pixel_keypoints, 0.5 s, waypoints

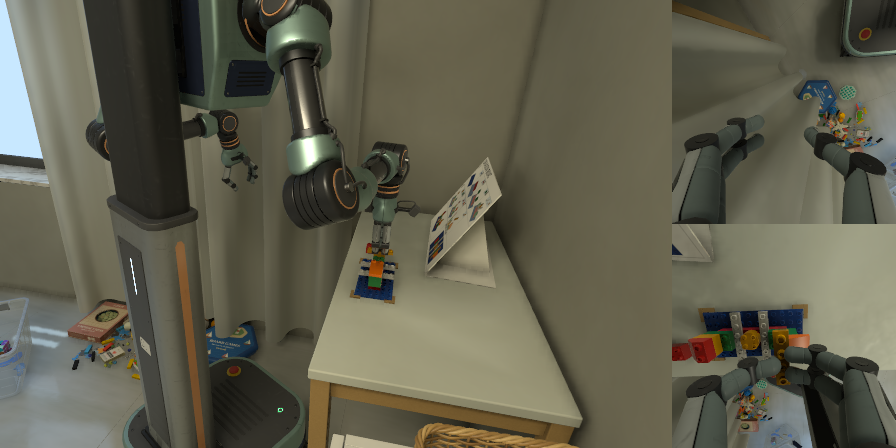R 110 66 991, -4 92 40, -17 39 -91, 3, tips 0 -12 130, 12 8 130, -12 8 131. L -318 -141 1365, 10 74 67, -72 52 -46, 43, tips 0 31 145, 12 -30 147, -12 -30 147. Base. Camera 569, 6 -92 -40

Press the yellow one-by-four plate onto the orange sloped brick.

R545480507540545503541549509t500504498i500499499m500496498 L397393500t500500500i500500500m500500500 B500500500
